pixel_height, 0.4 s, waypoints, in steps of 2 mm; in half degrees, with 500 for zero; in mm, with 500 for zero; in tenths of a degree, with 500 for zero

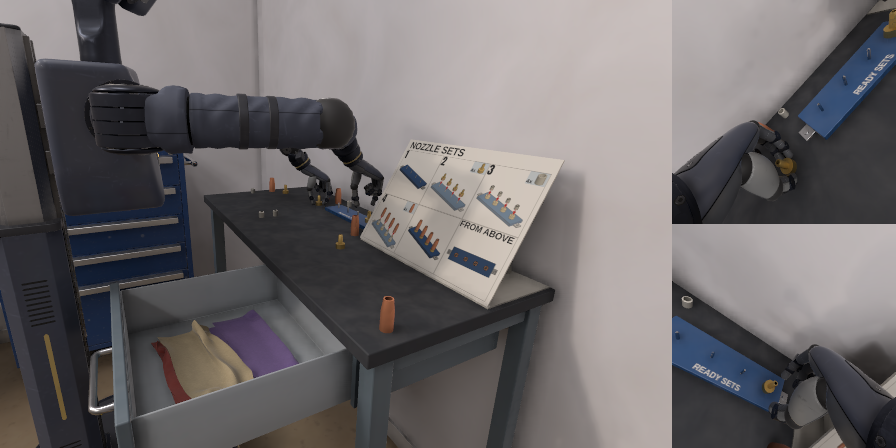R 95 270 1100, 0 100 0, 90 0 44, 23, tips 15 20 125, 15 73 125, 7 44 74, -10 40 66, -22 40 59. L -50 331 1345, 0 100 0, -96 0 -26, 21, tips 15 -27 125, 24 -63 126, 6 -63 125, -10 -40 66, -21 -39 60. Base. Camera 1147, 1 30 96, 100 -3 0

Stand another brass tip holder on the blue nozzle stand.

R348199449499485500501t500499500i500500500m500500501r500500500l500500500 L318200407499499500483t500489497i500505499m500505499r500500498l500500498 B500500500
